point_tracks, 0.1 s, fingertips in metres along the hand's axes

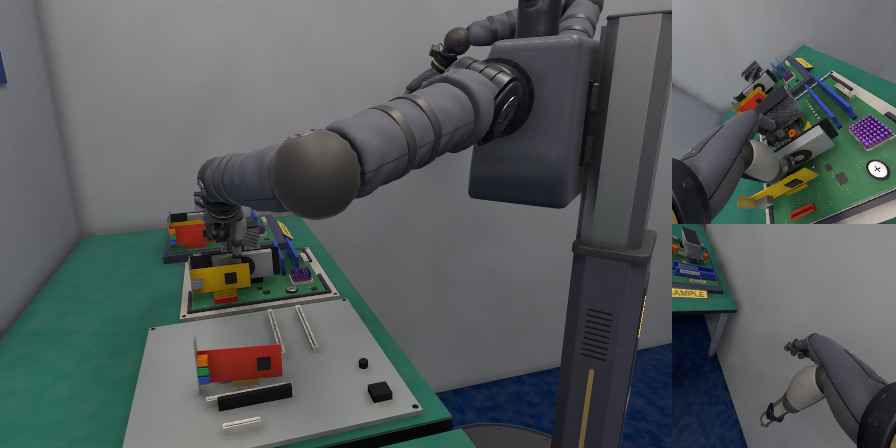R 245 -322 1381, 3 96 29, -80 -15 58, 96, tips 15 -12 123, 21 106 124, 4 106 125, -13 107 122, -28 104 102. L -197 63 931, 1 91 41, 26 39 -88, 12, tips 14 -32 124, 23 -60 125, 5 -60 125, -10 -43 56, -22 -41 51. Base. Camera 388, -3 -96 -29
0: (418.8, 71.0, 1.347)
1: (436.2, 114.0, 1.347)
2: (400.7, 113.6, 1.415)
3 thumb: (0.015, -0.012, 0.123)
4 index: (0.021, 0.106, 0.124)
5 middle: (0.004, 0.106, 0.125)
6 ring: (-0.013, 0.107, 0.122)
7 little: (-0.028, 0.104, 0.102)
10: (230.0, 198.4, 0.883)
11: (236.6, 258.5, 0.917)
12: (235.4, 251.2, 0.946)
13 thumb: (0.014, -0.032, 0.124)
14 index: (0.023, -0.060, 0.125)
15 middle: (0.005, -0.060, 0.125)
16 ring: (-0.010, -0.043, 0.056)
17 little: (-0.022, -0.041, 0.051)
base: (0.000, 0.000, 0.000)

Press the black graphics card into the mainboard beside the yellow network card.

0: (418.0, 71.2, 1.348)
1: (435.5, 114.1, 1.348)
2: (400.1, 113.7, 1.416)
10: (229.6, 198.2, 0.884)
11: (236.7, 258.7, 0.917)
12: (235.5, 250.9, 0.948)
13 thumb: (0.014, -0.030, 0.124)
14 index: (0.023, -0.062, 0.125)
15 middle: (0.005, -0.062, 0.125)
17 little: (-0.021, -0.041, 0.052)
